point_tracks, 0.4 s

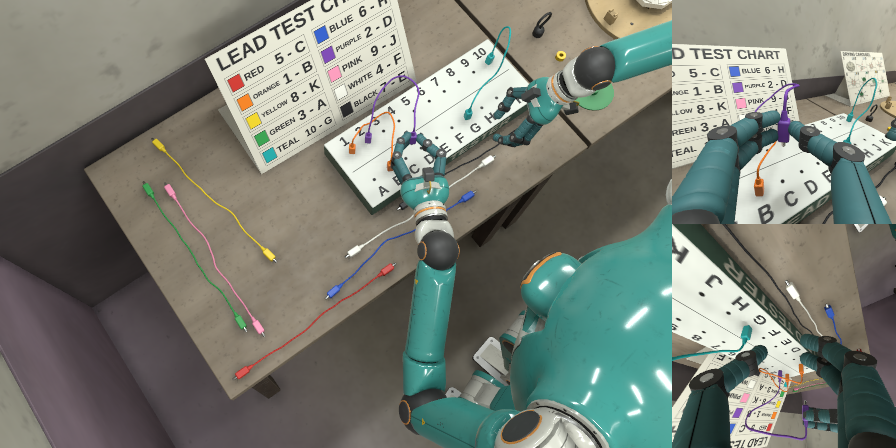R 337 -200 1343, -49 30 82, 5 95 -32, 36, tips 0 -27 146, 12 26 147, -12 26 147. L 151 -161 1284, -14 -89 43, 99 -12 6, 9, tips 0 13 144, 12 -12 147, -12 -13 146. Base. Camera 1351, 0 -32 -95
0: (545.5, 97.3, 1.245)
1: (499.3, 112.3, 1.352)
2: (502.9, 136.9, 1.334)
3: (0.000, -0.027, 0.146)
4: (0.012, 0.026, 0.147)
5: (-0.012, 0.026, 0.147)
10: (424.9, 194.3, 1.233)
11: (420.1, 139.5, 1.285)
12: (405.6, 141.2, 1.284)
13: (0.000, 0.013, 0.144)
14: (0.012, -0.012, 0.147)
15: (-0.012, -0.013, 0.146)
base: (0.000, 0.000, 0.000)

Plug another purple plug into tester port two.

0: (548.7, 98.1, 1.246)
1: (502.2, 112.8, 1.353)
2: (505.8, 137.7, 1.335)
3: (0.000, -0.026, 0.146)
10: (443.6, 186.2, 1.297)
11: (428.4, 135.2, 1.348)
12: (419.0, 137.5, 1.345)
13: (0.000, 0.005, 0.141)
14: (0.012, -0.001, 0.142)
15: (-0.012, -0.006, 0.144)
